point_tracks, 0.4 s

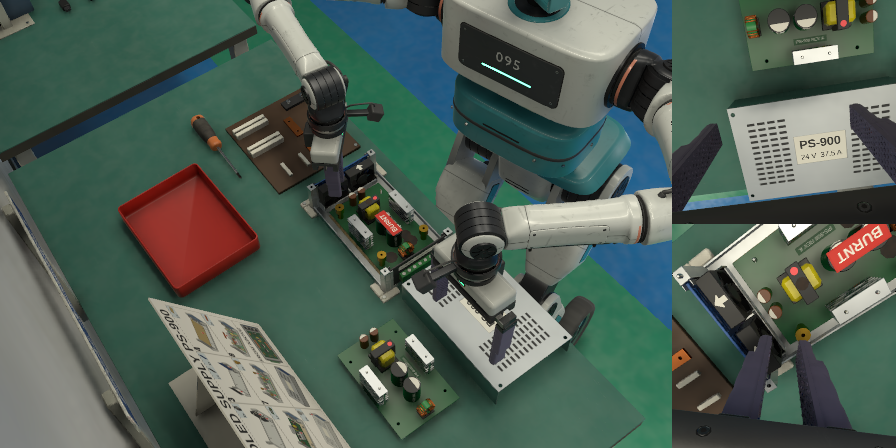R 0 -78 1493, 8 57 82, -15 82 -56, 25. L 209 157 1220, 8 58 81, -56 -65 52, 128. Base. Camera 1267, -8 -58 -81
0: (329.9, 141.9, 1.395)
1: (336.9, 173.5, 1.506)
2: (333.5, 191.9, 1.480)
10: (471.7, 283.5, 1.122)
11: (437.3, 290.1, 1.258)
12: (498.1, 356.9, 1.181)
base: (0.000, 0.000, 0.000)

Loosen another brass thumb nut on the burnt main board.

0: (331.8, 158.2, 1.399)
1: (344.1, 190.4, 1.506)
2: (329.7, 205.6, 1.487)
10: (471.8, 283.4, 1.122)
11: (437.3, 290.1, 1.258)
12: (498.1, 356.8, 1.182)
